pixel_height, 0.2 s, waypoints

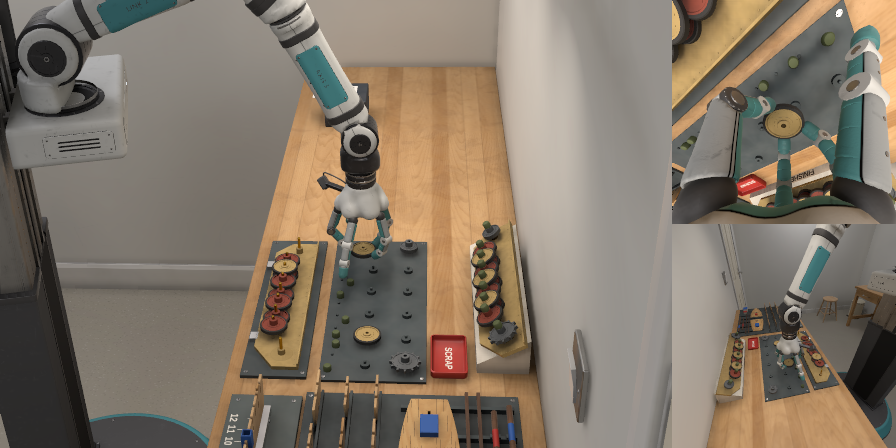R 13 1108 1725, 0 100 0, 100 0 -8, 45, tips 0 -29 145, 100 -33 140, 18 24 145, -18 26 146, -100 -32 139. Base. Camera 1173, -2 52 85, 100 4 0

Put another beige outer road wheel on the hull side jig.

R340251072500498500485t500522489i500500500m486483490r514480489l507502504 B500500500
